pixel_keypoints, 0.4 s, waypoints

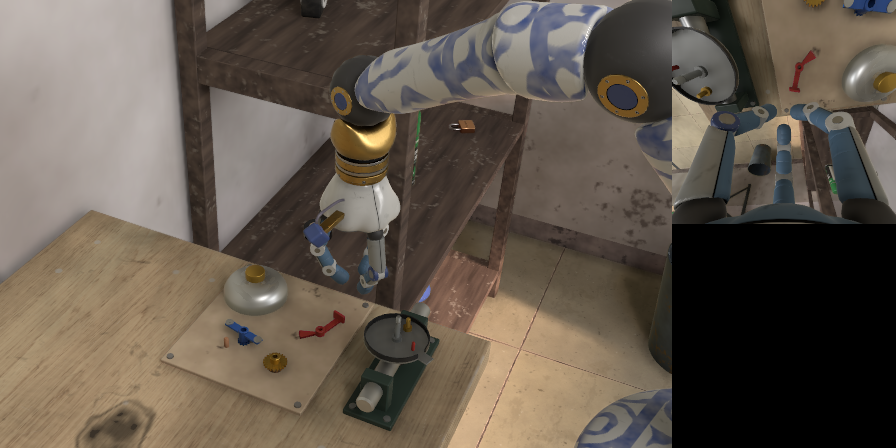R 26 61 1102, -2 80 60, -44 -54 72, 19, tips 0 -18 147, 15 8 146, -15 9 146. Camera 784, 3 -81 -59

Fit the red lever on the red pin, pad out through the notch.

R507486514510620511500587515t500500500i500500500m500500500
